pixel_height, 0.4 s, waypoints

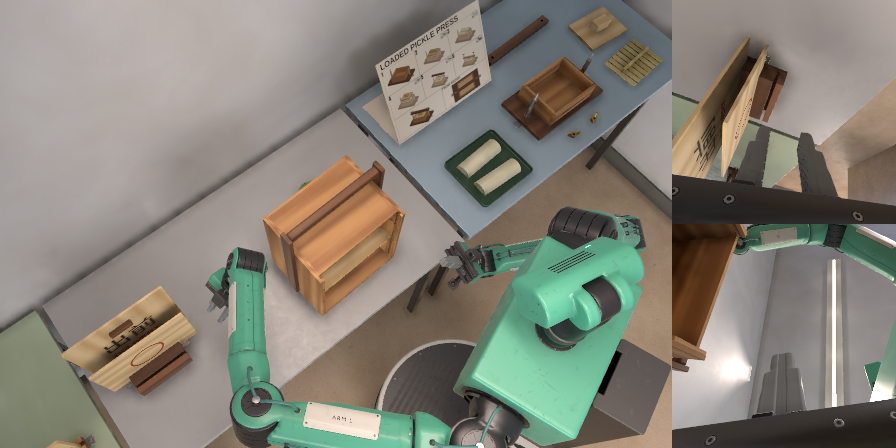R 302 1532 556, -68 -70 -24, 41 -9 -91, 0. L -285 1514 413, -44 84 -31, 72 13 -68, 27. Base. Camera 1765, 1 92 40, 100 -1 0

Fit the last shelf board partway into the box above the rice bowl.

R428225253567489507518 L198304236465509522500 B500500500
